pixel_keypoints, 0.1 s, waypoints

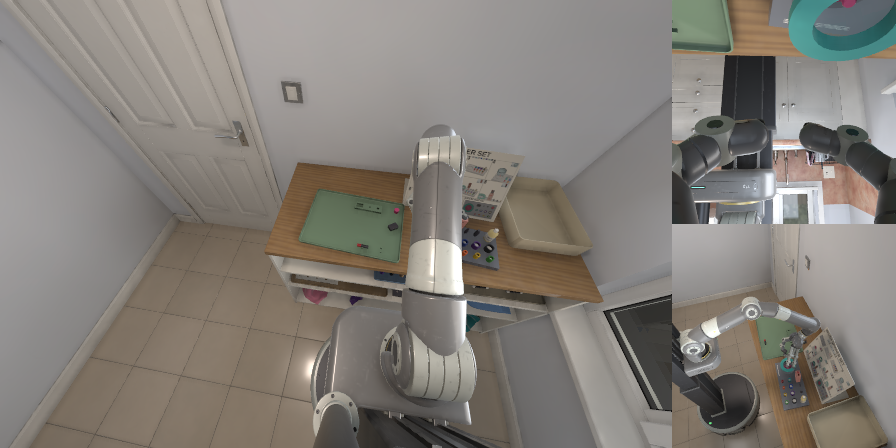R 351 -30 860, -5 99 15, 99 7 -12, 22, tips 0 -24 158, 30 122 160, 0 22 161, -30 123 158. Base. Camera 1724, 0 -56 -83

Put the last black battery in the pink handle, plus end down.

R586452479568491514578499501t500500500i500504496m500499500r500503497 B500500500
